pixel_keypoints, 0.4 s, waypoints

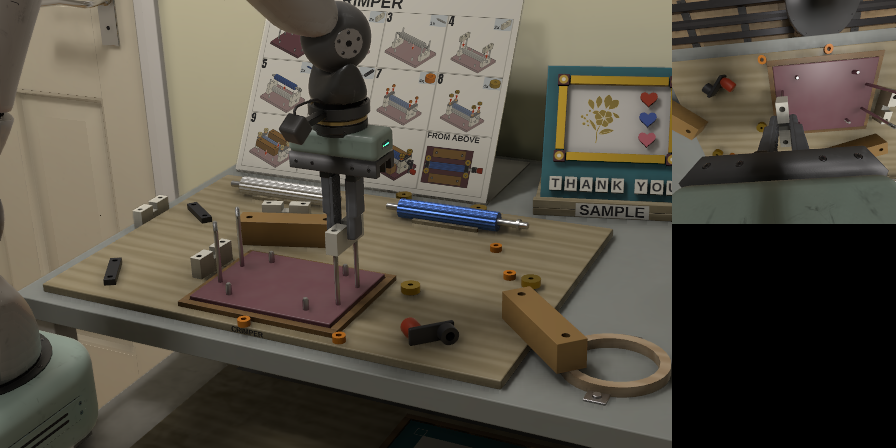R 10 2 1302, 5 92 38, -88 -14 44, 15. Camera 611, -5 -92 -38

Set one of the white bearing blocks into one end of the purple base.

R505411514521557514498551512
